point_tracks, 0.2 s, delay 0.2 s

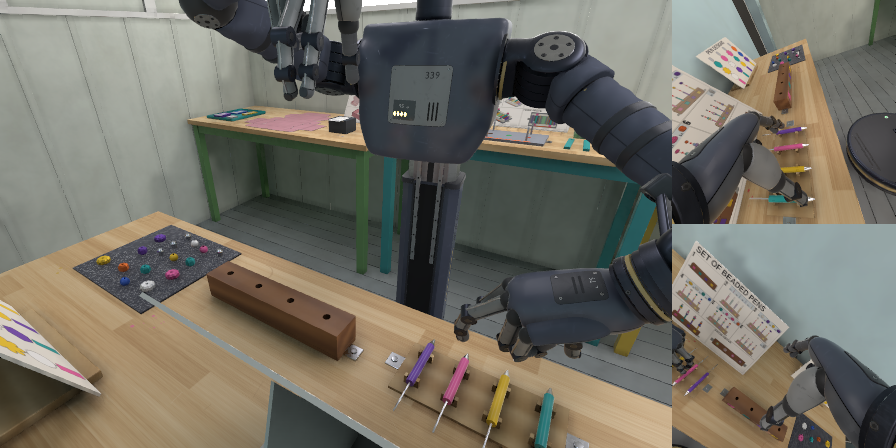R -8 -152 374, 3 89 46, -45 42 -79, 96, tips 15 -12 123, 23 106 124, 6 106 125, -10 40 66, -21 39 60. L 210 132 416, 2 73 69, 97 16 -20, 96, tips 15 12 123, 23 -106 124, 6 -106 125, -10 -40 66, -21 -39 60. Base. Camera 407, -3 -89 -46
0: (322.9, -68.0, 0.319)
1: (351.1, 72.2, 0.419)
2: (297.9, 83.3, 0.328)
3: (0.015, -0.012, 0.123)
4: (0.023, 0.106, 0.124)
5: (0.006, 0.106, 0.125)
6: (-0.010, 0.040, 0.066)
7: (-0.021, 0.039, 0.060)
10: (558.0, 270.7, 0.334)
11: (571.2, 348.2, 0.404)
12: (464.3, 325.5, 0.428)
13: (0.015, 0.012, 0.123)
14: (0.023, -0.106, 0.124)
15: (0.006, -0.106, 0.125)
16: (-0.010, -0.040, 0.066)
17: (-0.021, -0.039, 0.060)
base: (0.000, 0.000, 0.000)

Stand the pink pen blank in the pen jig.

0: (323.0, -67.8, 0.319)
1: (351.2, 72.3, 0.420)
2: (298.1, 83.4, 0.328)
10: (497.0, 269.2, 0.350)
11: (531.0, 357.4, 0.403)
12: (428.3, 323.0, 0.448)
